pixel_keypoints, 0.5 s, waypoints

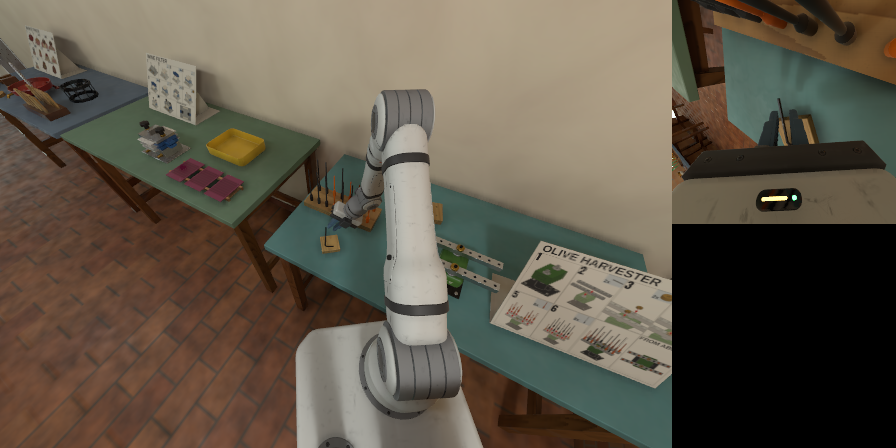R -12 10 953, -53 43 73, 83 42 36, 15. Base. Camera 808, 0 -62 -79

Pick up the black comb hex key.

R486464492484498501493499483 B500500500
